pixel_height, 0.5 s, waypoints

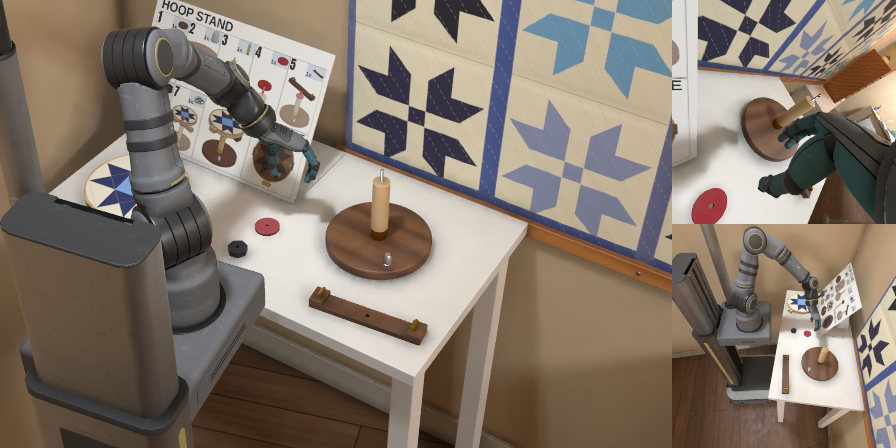R -64 1282 1591, 1 100 0, 98 -1 -18, 50, tips 12 8 105, 20 70 105, 5 71 105. Base. Camera 1425, 1 66 75, 100 -1 0

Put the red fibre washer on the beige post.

R266214031500462501501t500499500i500500500m500500500 B500500500
